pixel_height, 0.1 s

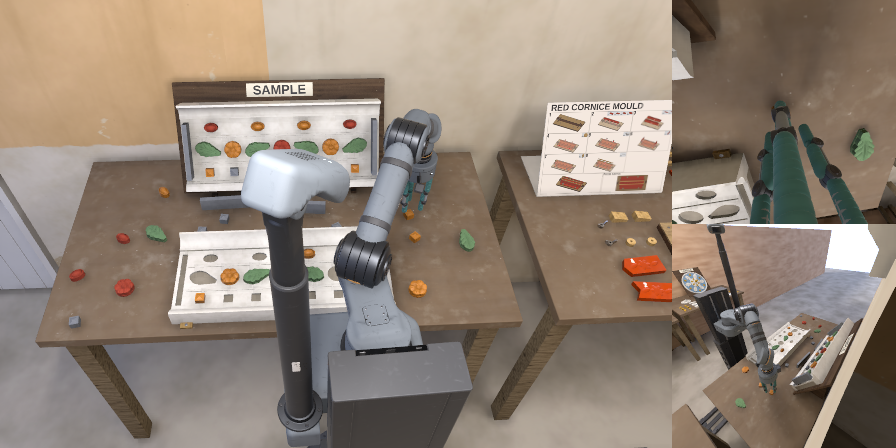R 251 1251 1139, 0 100 0, 78 0 63, 42. Base. Camera 1314, 1 76 64, 100 -2 0

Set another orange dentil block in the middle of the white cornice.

R410203061500500500500 B500500500
